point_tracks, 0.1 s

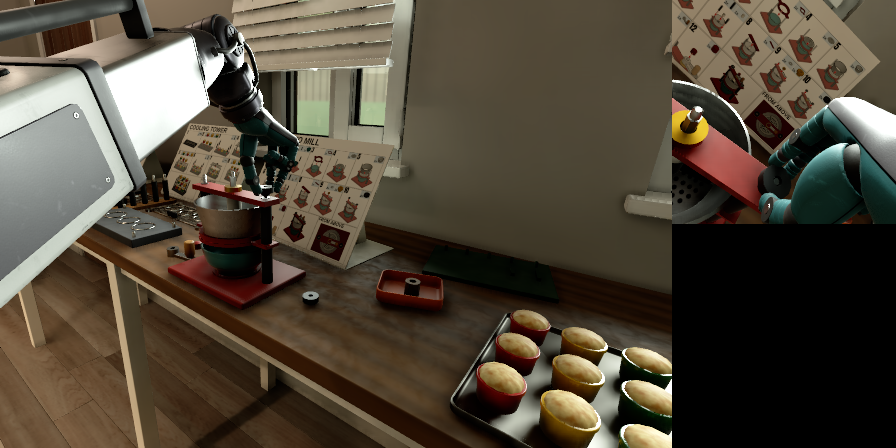R -122 -68 614, -4 95 31, 58 -23 78, 21, tips 15 27 122, 24 63 123, 6 62 123, -8 29 64, -17 31 57. Base. Camera 331, 4 -95 -30
0: (264.4, 113.1, 0.577)
1: (257.0, 186.3, 0.598)
2: (274.2, 182.9, 0.630)
3: (0.015, 0.027, 0.122)
4: (0.024, 0.063, 0.123)
5: (0.006, 0.062, 0.123)
6: (-0.008, 0.029, 0.064)
7: (-0.017, 0.031, 0.057)
base: (0.000, 0.000, 0.000)

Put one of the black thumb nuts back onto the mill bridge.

0: (264.2, 113.6, 0.577)
1: (255.8, 186.9, 0.597)
2: (274.7, 183.1, 0.632)
3: (0.015, 0.025, 0.122)
4: (0.024, 0.066, 0.123)
5: (0.006, 0.064, 0.123)
6: (-0.008, 0.028, 0.065)
